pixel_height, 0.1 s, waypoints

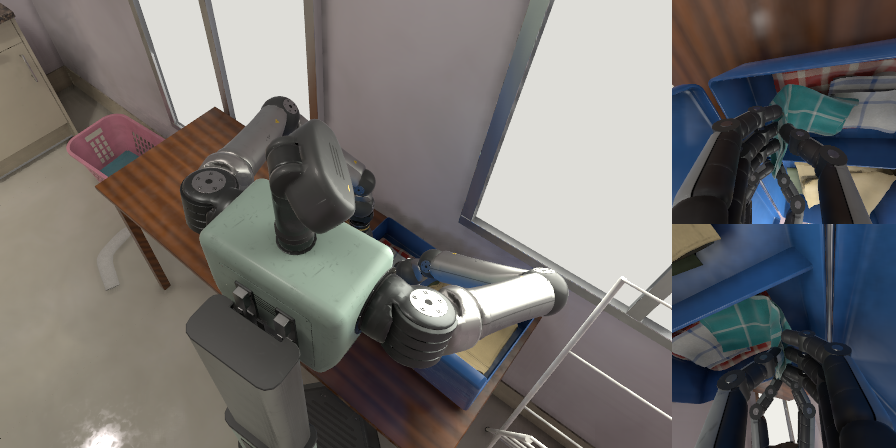R 101 1323 747, -39 87 30, -82 -18 -54, 0, tips 0 -10 146, 23 6 145, 0 7 149, -23 4 144. L 63 1324 829, -3 96 -26, 82 17 54, 0, tips 0 4 144, 23 -11 147, 0 -10 150, -23 -10 147. Base. Camera 1452, 0 80 60, 100 0 0

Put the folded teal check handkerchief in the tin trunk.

R373285112500498500500t500517492i500501500m500474486r500500500 L361262114500498500500t500489495i500500500m500516493r500501500 B500500500
